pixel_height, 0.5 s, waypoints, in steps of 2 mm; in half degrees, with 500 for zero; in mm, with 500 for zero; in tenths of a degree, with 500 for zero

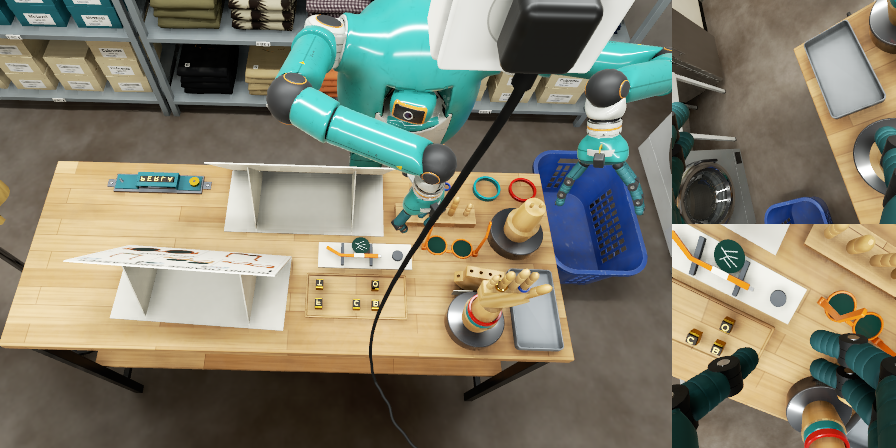R 189 980 495, -1 100 0, 88 1 48, 36, tips 0 -27 145, 12 26 146, -12 26 147. L 560 897 502, 16 76 -63, -82 46 35, 126, tips 0 75 145, 12 -74 147, -12 -74 147. Base. Camera 2066, 1 89 45, 100 -1 0

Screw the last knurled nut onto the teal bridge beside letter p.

R438179538499500499501t500499500i500501500m500501500 L598201585500500500500 B500500500
